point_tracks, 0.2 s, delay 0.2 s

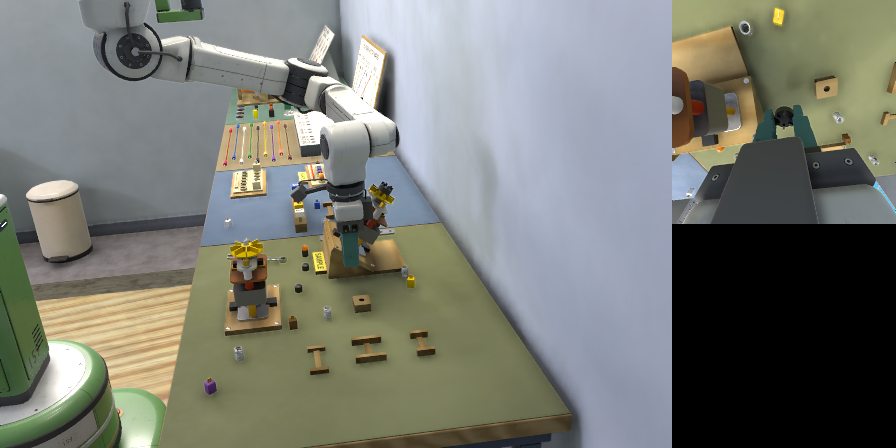R 28 61 1192, 7 91 40, 9 40 -91, 27. Base. Camera 608, -6 -91 -40
0: (345.6, 196.9, 1.143)
1: (348.1, 249.7, 1.213)
2: (350.7, 260.6, 1.170)
base: (0.000, 0.000, 0.000)

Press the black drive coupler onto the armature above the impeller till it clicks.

0: (304.9, 172.5, 1.098)
1: (310.5, 231.6, 1.156)
2: (310.1, 236.2, 1.137)
